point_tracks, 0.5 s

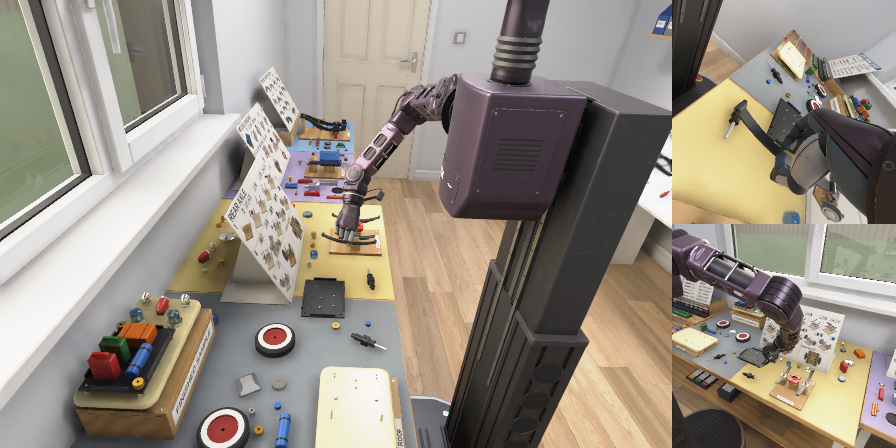R 40 59 1187, -11 87 48, -18 46 -87, 2, tips 14 27 90, 15 47 92, 5 36 57, -8 35 50, -18 34 46. Base. Camera 734, 3 -86 -50
0: (353.9, 207.0, 1.129)
1: (348.9, 241.0, 1.197)
2: (347.8, 244.9, 1.177)
3: (0.014, 0.027, 0.090)
4: (0.015, 0.047, 0.092)
5: (0.005, 0.036, 0.057)
6: (-0.008, 0.035, 0.050)
7: (-0.018, 0.034, 0.046)
base: (0.000, 0.000, 0.000)

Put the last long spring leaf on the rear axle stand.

0: (363.2, 190.2, 1.196)
1: (357.7, 223.4, 1.263)
2: (357.5, 226.6, 1.246)
3: (0.015, 0.030, 0.089)
4: (0.016, 0.045, 0.090)
7: (-0.017, 0.034, 0.046)
